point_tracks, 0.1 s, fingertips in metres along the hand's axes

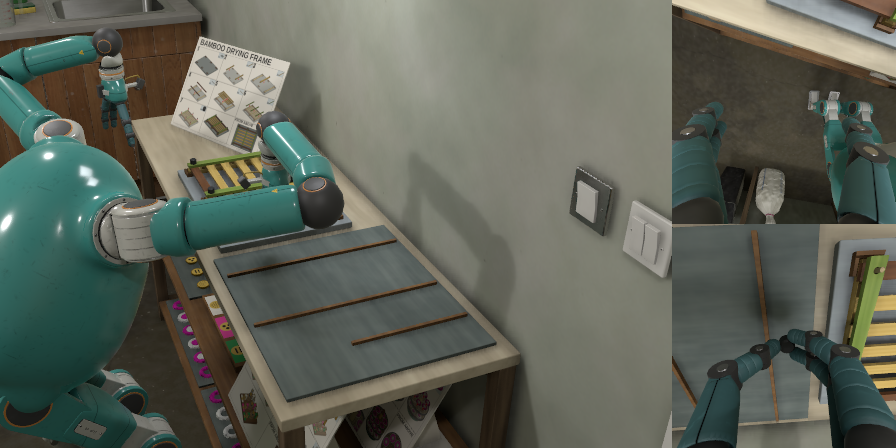R -134 -2 1766, -2 86 51, -38 -48 79, 7, tips 0 -12 145, 12 12 146, -12 13 146. L -560 -239 2021, 0 87 49, 58 40 -71, 126, tips 0 75 145, 12 -74 147, -12 -74 147. Base. Camera 958, 0 -88 -48
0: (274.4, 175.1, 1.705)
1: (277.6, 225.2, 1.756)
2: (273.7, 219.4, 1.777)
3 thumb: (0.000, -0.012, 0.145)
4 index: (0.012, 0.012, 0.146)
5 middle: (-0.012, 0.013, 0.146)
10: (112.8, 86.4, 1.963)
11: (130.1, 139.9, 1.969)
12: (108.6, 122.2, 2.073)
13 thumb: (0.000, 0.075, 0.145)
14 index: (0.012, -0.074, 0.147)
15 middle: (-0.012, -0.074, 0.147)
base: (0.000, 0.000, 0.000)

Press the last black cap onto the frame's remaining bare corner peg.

0: (257.6, 168.6, 1.734)
1: (260.6, 217.2, 1.788)
2: (258.0, 213.1, 1.804)
3 thumb: (0.000, -0.002, 0.141)
4 index: (0.012, 0.004, 0.143)
5 middle: (-0.012, 0.006, 0.144)
10: (112.7, 86.4, 1.963)
11: (130.0, 139.8, 1.969)
12: (108.5, 122.2, 2.073)
